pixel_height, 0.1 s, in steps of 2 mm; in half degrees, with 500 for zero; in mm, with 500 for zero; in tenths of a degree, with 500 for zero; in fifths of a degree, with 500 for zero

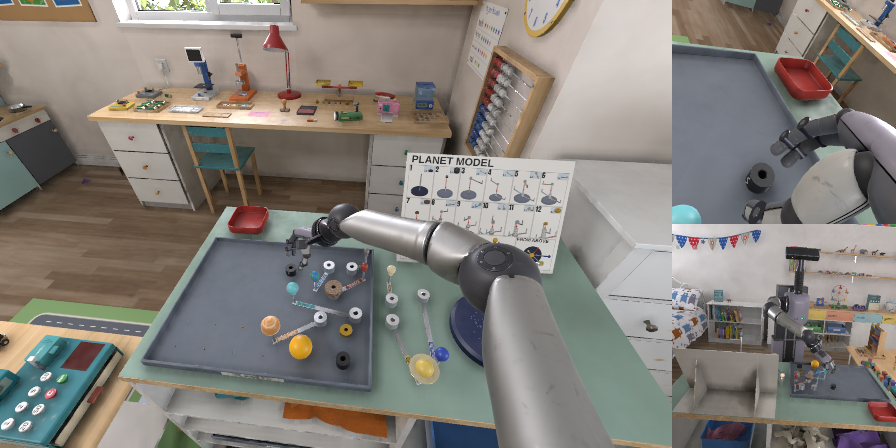R -97 539 491, -32 93 -19, -51 0 86, 40, tips 13 13 104, 20 66 105, 5 66 105, -9 34 55. Base. Head -8 41. Camera 1438, 0 66 76, 100 0 0

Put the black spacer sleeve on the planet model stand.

R310278452499474501501t500500500i500500500m500500500r500500499 B500500500
